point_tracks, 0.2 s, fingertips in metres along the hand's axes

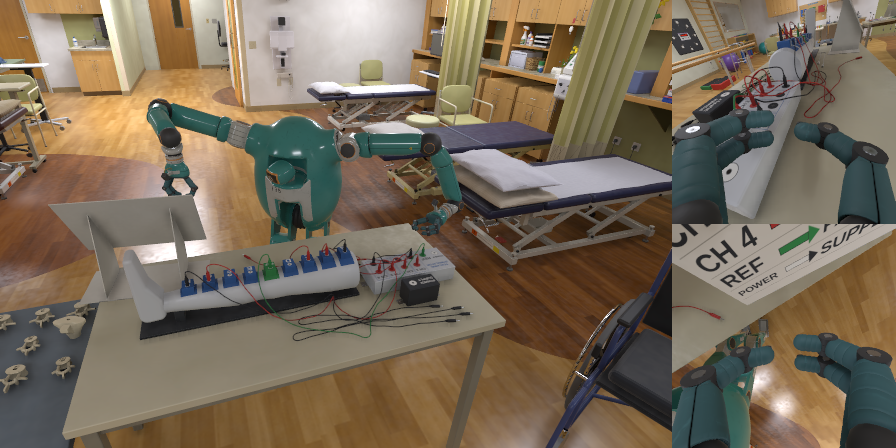R -582 -99 1485, 0 87 49, -98 -9 15, 19, tips 0 -18 130, 12 17 131, -12 18 130. L 332 27 1574, -77 47 -44, -58 -21 79, 19, tips 0 19 130, 12 -18 130, -12 -17 130. Base. Camera 912, 2 -87 -49
0: (175.6, 167.4, 1.426)
1: (186.6, 197.5, 1.482)
2: (177.2, 196.7, 1.488)
3 thumb: (0.000, -0.018, 0.130)
4 index: (0.012, 0.017, 0.131)
5 middle: (-0.012, 0.018, 0.130)
10: (436.8, 216.1, 1.627)
11: (413.7, 228.7, 1.590)
12: (420.9, 230.9, 1.559)
13 thumb: (0.000, 0.019, 0.130)
14 index: (0.012, -0.018, 0.130)
15 middle: (-0.012, -0.017, 0.130)
base: (0.000, 0.000, 0.000)

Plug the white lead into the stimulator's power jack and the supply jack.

0: (175.6, 167.5, 1.426)
1: (186.6, 197.6, 1.482)
2: (177.1, 196.8, 1.488)
3 thumb: (0.000, -0.019, 0.130)
10: (431.2, 210.0, 1.612)
11: (405.4, 223.1, 1.600)
12: (410.6, 225.1, 1.566)
14 index: (0.012, -0.017, 0.131)
15 middle: (-0.012, -0.017, 0.131)
